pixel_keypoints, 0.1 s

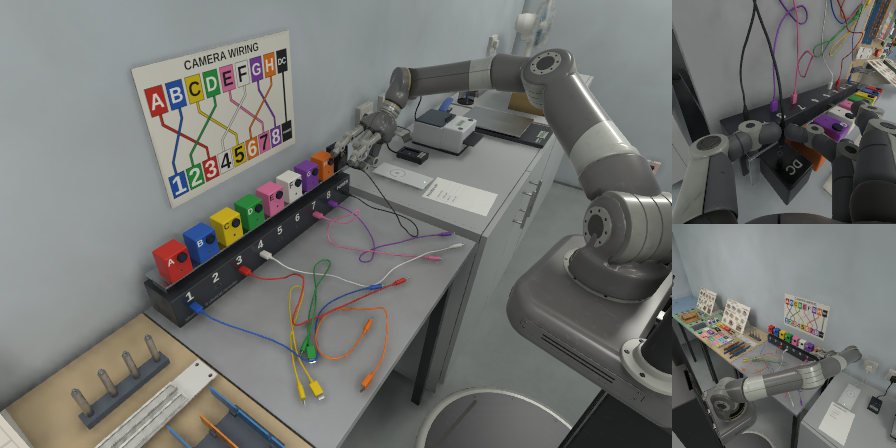R 61 -168 1158, -51 86 4, -40 -20 -90, 3, tips 0 -16 159, 30 96 176, 0 10 161, -30 95 176. Base. Camera 1558, 1 -80 -60

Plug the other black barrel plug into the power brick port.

R538359504518413501516410507t500518488i500500500m500473480r500501500 B500500500
